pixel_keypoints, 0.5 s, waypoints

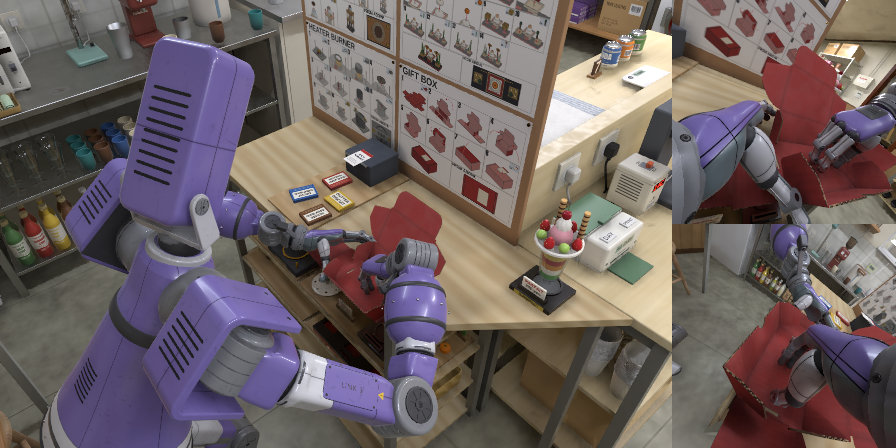R 95 165 1223, 6 75 66, -59 -50 63, 41, tips 15 18 124, 24 73 125, 6 76 125, -10 40 66. L 40 101 1291, 60 76 -26, -79 51 -34, 96, tips 15 35 107, 21 -128 108, 4 -130 109, -13 -130 105. Base. Camera 1800, -6 -75 -66

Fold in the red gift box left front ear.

R539554504547619505532598501t502501501i500503500m500499500r500500501 L490504493499580491535544494t500491507i500506505m500506504r500509508 B500500500
